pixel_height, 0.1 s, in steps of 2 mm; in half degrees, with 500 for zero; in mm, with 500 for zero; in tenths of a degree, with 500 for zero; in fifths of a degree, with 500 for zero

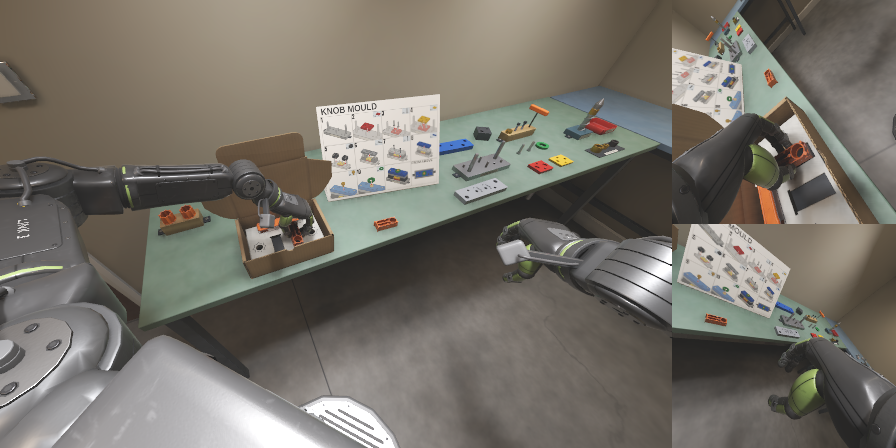R 309 380 251, 5 98 18, 26 -19 95, 44, tips 15 17 125, 24 76 126, 7 76 126, -10 41 66, -21 39 59. L -110 534 444, -13 99 2, -92 -12 -38, 20, tips 14 -29 124, 24 -63 125, 6 -64 125, -10 -43 56, -22 -42 51. Base. Head 24 48. Camera 1422, 0 75 67, 100 0 0

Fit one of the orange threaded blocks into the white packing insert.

R508260521t500500500i500500500r500500500l500500500 L295233443498500499485t502479493i498510497m500510496r500500500l500500500 B500500500 E500500
